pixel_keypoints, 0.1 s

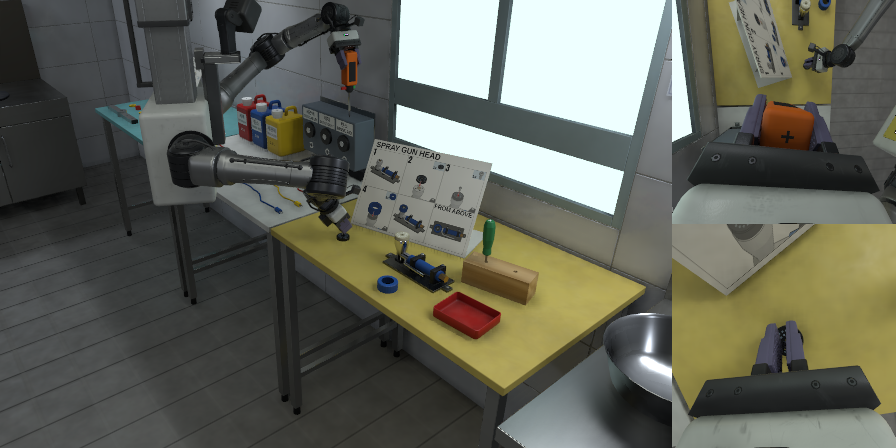R 28 8 1818, 48 62 62, 50 39 -77, 9. L 47 -530 1833, 28 96 -8, -88 23 -42, 42. Base. Camera 884, -1 -89 -46

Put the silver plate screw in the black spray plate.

R490469501506503499509506503 L503209500507260502519258498 B500500500
